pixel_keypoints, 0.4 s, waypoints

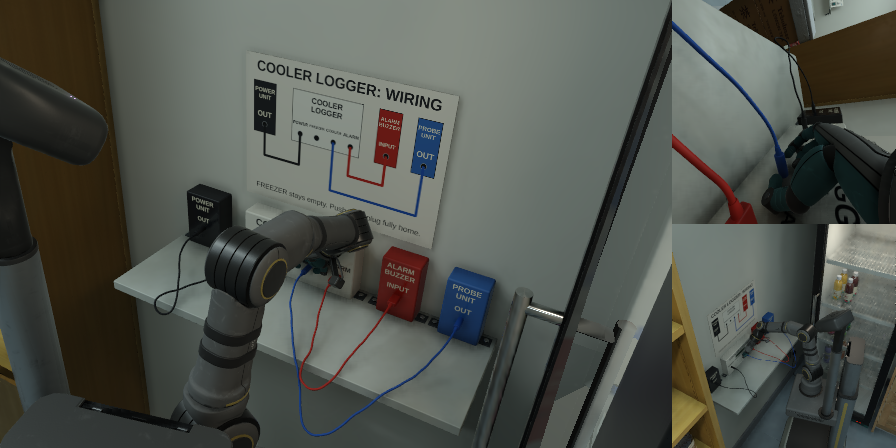R -58 94 1219, 9 51 86, -94 -23 24, 16, tips 15 20 91, 14 60 92, 6 37 60. Base. Camera 746, 7 -86 -51

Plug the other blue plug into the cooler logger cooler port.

R455496463475552459456543464t500500500i500500500m500500501 B500500500
